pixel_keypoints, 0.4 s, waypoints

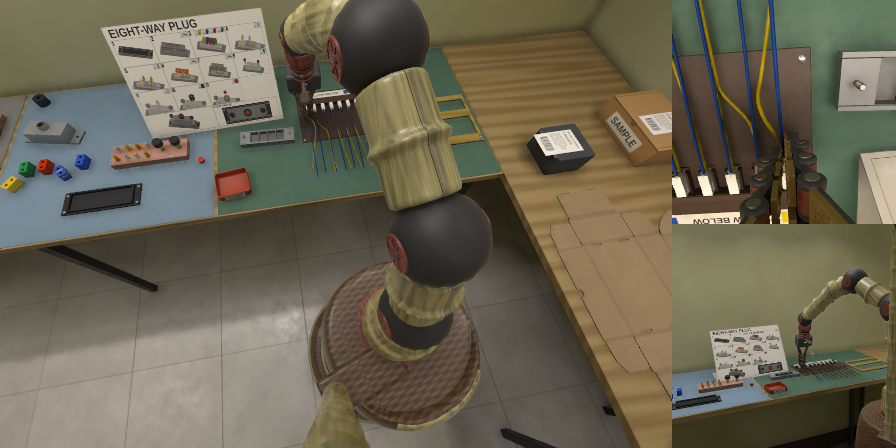R -91 -355 928, -2 24 97, -99 14 -6, 1. Base. Camera 736, 0 -42 -91

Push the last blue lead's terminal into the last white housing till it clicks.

R467292504472329503468330504 B500500500
